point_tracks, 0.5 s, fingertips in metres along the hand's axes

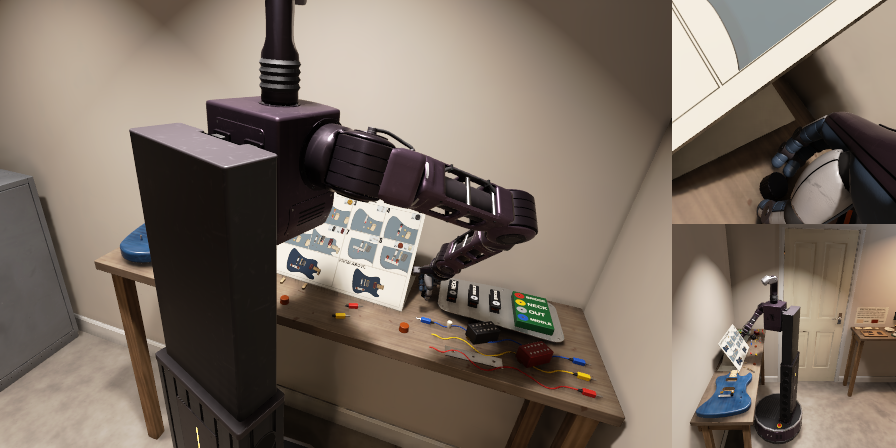R 261 199 1100, -7 89 44, -1 -44 90, 29, tips 12 19 104, 20 60 105, 5 60 105, -8 33 55, -18 33 50. Base. Camera 657, 7 -90 -44
0: (431.7, 256.0, 1.047)
1: (426.2, 296.3, 1.078)
2: (422.5, 286.2, 1.122)
3 thumb: (0.012, 0.019, 0.104)
4 index: (0.020, 0.060, 0.105)
5 middle: (0.005, 0.060, 0.105)
6 ring: (-0.008, 0.033, 0.055)
7 little: (-0.018, 0.033, 0.050)
base: (0.000, 0.000, 0.000)

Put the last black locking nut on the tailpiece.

0: (431.7, 256.1, 1.047)
1: (425.6, 294.7, 1.085)
2: (423.2, 287.9, 1.115)
3 thumb: (0.013, 0.027, 0.104)
4 index: (0.020, 0.052, 0.105)
5 middle: (0.005, 0.051, 0.105)
